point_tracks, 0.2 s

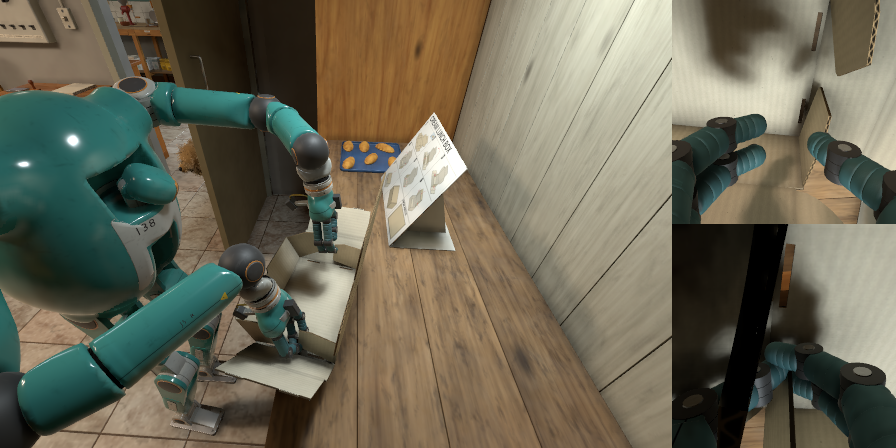R -78 245 612, 31 76 57, 10 -62 77, 0, tips 0 -5 144, 12 -4 142, -12 7 145. L -11 44 726, 16 79 59, 21 -61 77, 27, tips 0 25 145, 12 -20 146, -12 -20 146. Base. Camera 599, 2 -78 -62
0: (271.8, 307.9, 0.544)
1: (295.8, 347.8, 0.605)
2: (297.8, 338.6, 0.620)
3: (0.000, -0.005, 0.144)
4: (0.012, -0.004, 0.142)
5: (-0.012, 0.007, 0.145)
10: (320.8, 199.5, 0.655)
11: (332.4, 234.9, 0.744)
12: (328.1, 247.7, 0.708)
13: (0.000, 0.025, 0.145)
14: (0.012, -0.020, 0.146)
15: (-0.012, -0.020, 0.146)
base: (0.000, 0.000, 0.000)

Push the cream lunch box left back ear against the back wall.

0: (272.9, 309.4, 0.545)
1: (296.2, 349.1, 0.606)
2: (298.2, 340.0, 0.622)
3: (0.000, 0.012, 0.135)
4: (0.012, -0.010, 0.138)
5: (-0.012, -0.011, 0.137)
10: (323.2, 197.1, 0.669)
11: (334.6, 234.4, 0.750)
12: (331.6, 242.5, 0.726)
13: (0.000, 0.017, 0.143)
14: (0.012, -0.016, 0.145)
15: (-0.012, -0.016, 0.145)
